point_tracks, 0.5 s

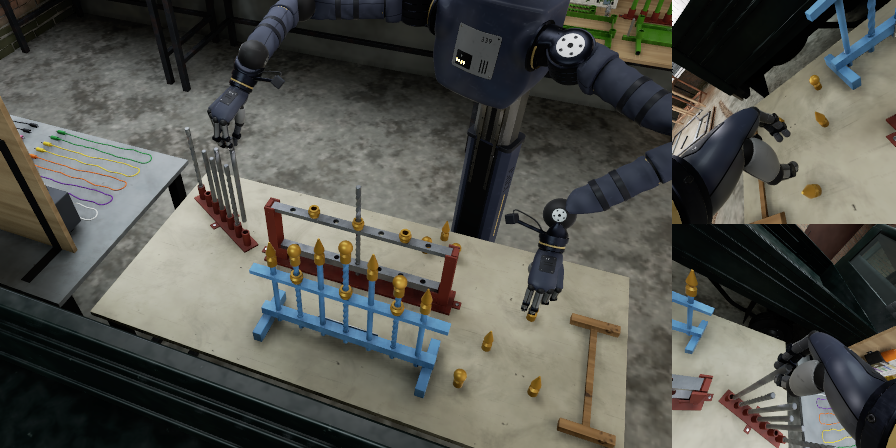R -264 -206 1433, -4 75 66, -64 49 -59, 4, tips 15 38 125, 24 58 126, 6 57 125, -10 42 57, -22 41 51. L 469 182 1371, 1 70 71, 31 -68 66, 40, tips 15 -19 124, 24 -74 125, 6 -74 125, -10 -40 66, -21 -39 59. Base. Camera 1252, -1 -70 -71
0: (226.9, 99.6, 1.354)
1: (234.5, 139.9, 1.441)
2: (227.3, 143.8, 1.426)
3: (0.015, 0.038, 0.125)
4: (0.024, 0.058, 0.126)
5: (0.006, 0.057, 0.125)
6: (-0.010, 0.042, 0.057)
7: (-0.022, 0.041, 0.051)
10: (540.7, 266.0, 1.286)
11: (529.4, 288.4, 1.391)
12: (527.3, 307.6, 1.351)
13: (0.015, -0.019, 0.124)
14: (0.024, -0.074, 0.125)
15: (0.006, -0.074, 0.125)
16: (-0.010, -0.040, 0.066)
17: (-0.021, -0.039, 0.059)
base: (0.000, 0.000, 0.000)

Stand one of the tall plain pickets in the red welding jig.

0: (255.2, 72.7, 1.322)
1: (260.4, 115.9, 1.407)
2: (254.7, 119.0, 1.395)
3: (0.017, 0.053, 0.119)
4: (0.022, 0.049, 0.123)
5: (0.006, 0.051, 0.122)
6: (-0.010, 0.044, 0.055)
7: (-0.022, 0.042, 0.051)
10: (541.1, 265.8, 1.286)
11: (529.8, 288.3, 1.392)
12: (527.7, 307.4, 1.352)
